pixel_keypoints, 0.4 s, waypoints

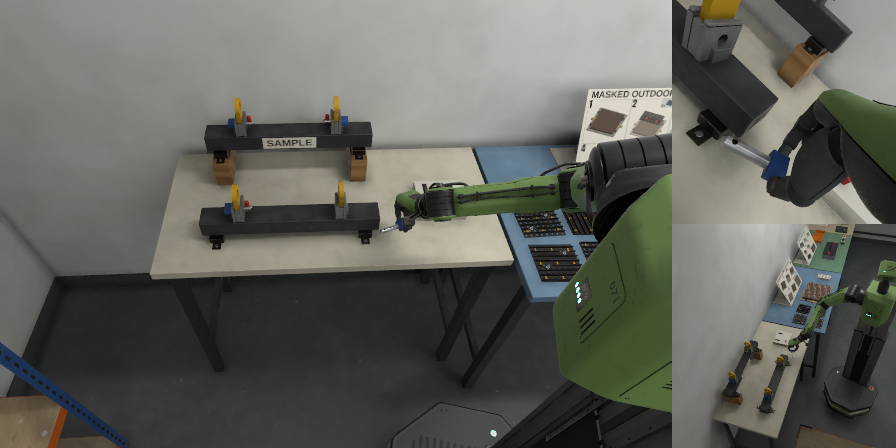R 184 -3 1219, -4 61 79, -32 -76 56, 12, tips 15 28 124, 17 66 125, 7 44 64, -10 41 57. Base. Camera 1006, 2 -64 -77

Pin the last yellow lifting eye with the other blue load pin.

R548420482544469487543461482t503530488i503470487m500501499r500501499 B500500500
